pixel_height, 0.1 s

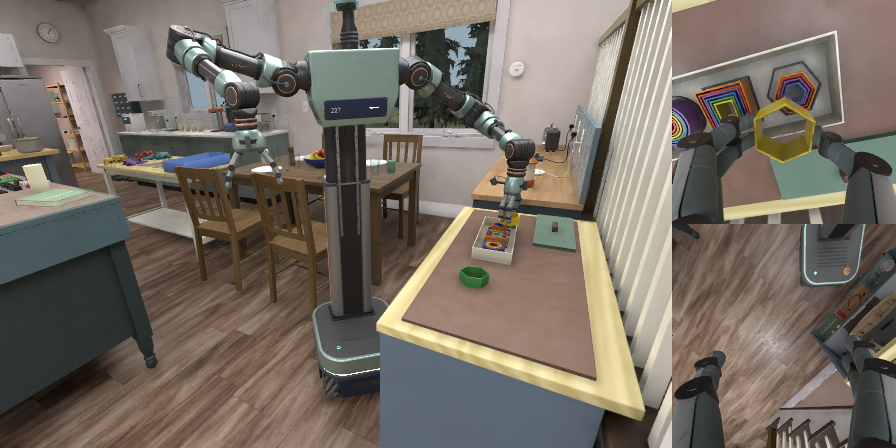R -251 226 961, 0 100 0, 98 0 18, 126, tips 0 -75 146, 12 74 147, -12 74 147. L 605 441 1134, 0 100 0, 73 0 69, 55, tips 0 36 145, 12 -36 146, -12 -36 146. Base. Camera 534, -2 36 93, 100 5 0

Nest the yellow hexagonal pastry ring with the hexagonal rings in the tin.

R254179309500500500500i500500500m500500500 L509215093500500500485t500489498i500509499m500509499 B501500500
